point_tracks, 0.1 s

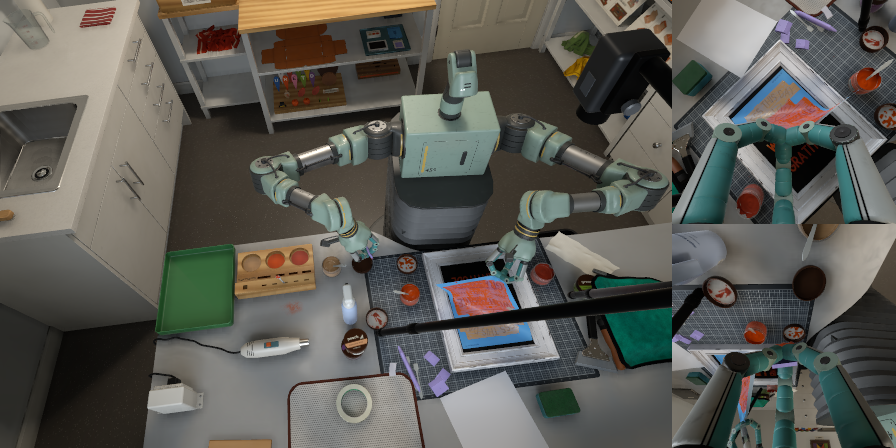R 95 83 1221, 40 46 79, 37 -87 32, 1, tips 0 -8 146, 7 0 146, -9 7 147. L 466 152 1135, -20 83 52, -97 -24 1, 0, tips 0 7 132, 7 0 132, -6 -4 132. Base. Camera 1280, -7 -53 -84
0: (351.8, 233.0, 1.126)
1: (365.1, 253.5, 1.217)
2: (367.5, 247.2, 1.224)
3: (0.000, -0.008, 0.146)
4: (0.007, 0.000, 0.146)
5: (-0.009, 0.007, 0.147)
10: (518.3, 242.5, 1.072)
11: (496.4, 275.9, 1.135)
12: (503.3, 277.6, 1.134)
13: (0.000, 0.007, 0.132)
14: (0.007, 0.000, 0.132)
15: (-0.006, -0.004, 0.132)
base: (0.000, 0.000, 0.000)

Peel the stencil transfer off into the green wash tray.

0: (351.9, 233.0, 1.126)
1: (365.2, 253.4, 1.217)
2: (367.5, 247.4, 1.224)
3: (0.000, 0.002, 0.140)
4: (-0.008, -0.005, 0.136)
5: (0.007, -0.005, 0.136)
10: (518.7, 243.6, 1.047)
11: (495.2, 278.8, 1.102)
12: (503.2, 280.9, 1.102)
13: (0.000, -0.005, 0.123)
14: (-0.010, 0.006, 0.118)
15: (0.010, 0.006, 0.118)
